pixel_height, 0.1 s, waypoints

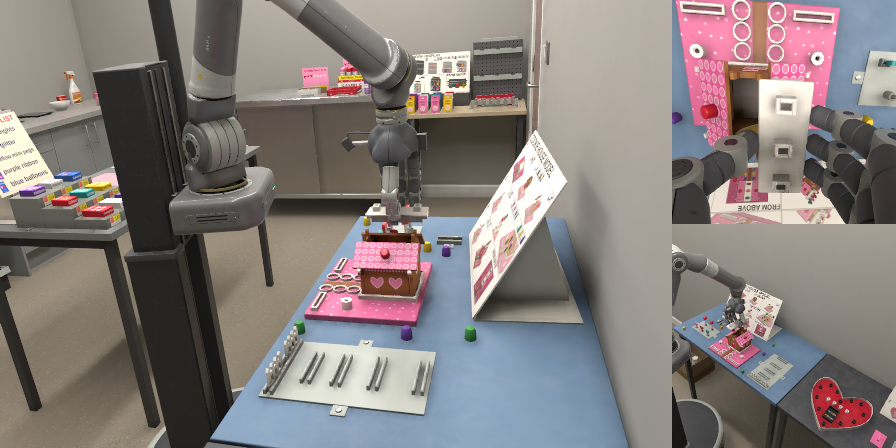R 93 371 1078, 1 100 4, 27 -4 96, 44, tips 0 -35 175, 30 32 178, 0 32 178, -30 31 178. Base. Camera 546, -3 34 94, 100 9 0

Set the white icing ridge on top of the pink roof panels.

R388213175499499500486t500510498i500496499m500495499r500494499 B500500500
